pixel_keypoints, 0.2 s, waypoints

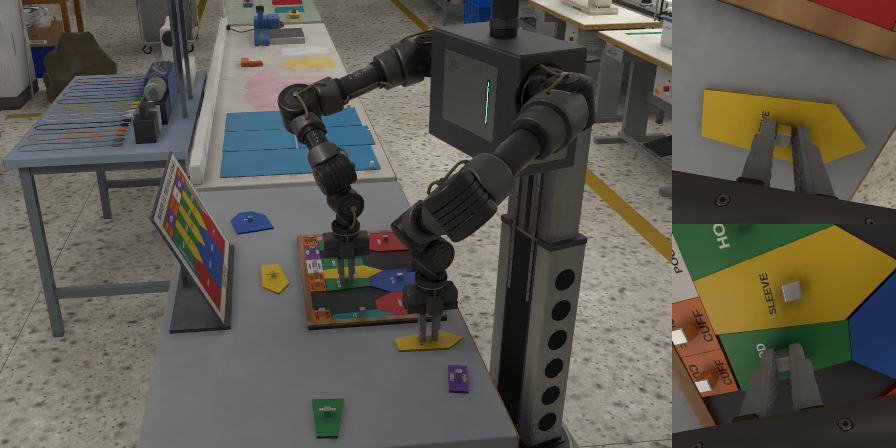R 26 136 1900, 2 91 42, 100 -6 8, 12. L 204 245 1677, 2 91 42, 99 -9 14, 17. Base. Camera 955, -2 -91 -42

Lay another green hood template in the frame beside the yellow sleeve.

R509515500499581500520579501 L593593500595663499587664501 B500500500
